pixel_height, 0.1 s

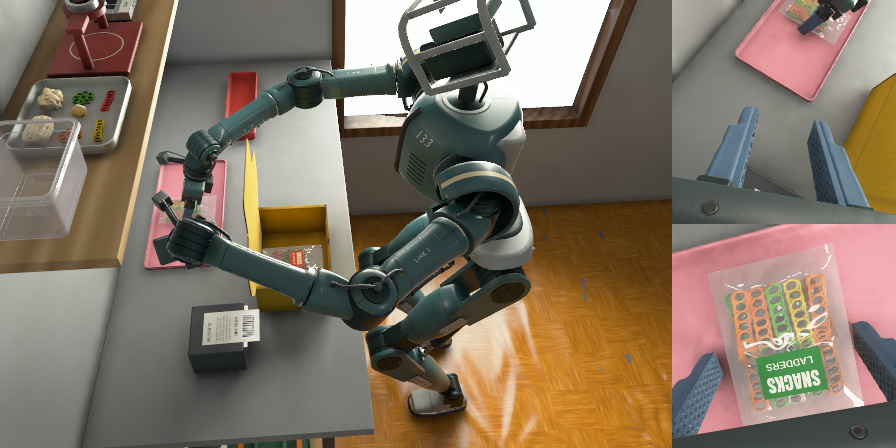R -378 1094 1040, -35 94 -3, -8 1 100, 98. L -288 871 731, -28 75 60, 91 0 42, 38. Base. Camera 1117, 0 74 67, 100 0 0

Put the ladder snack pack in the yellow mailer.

R186206023500500500497 B500500500
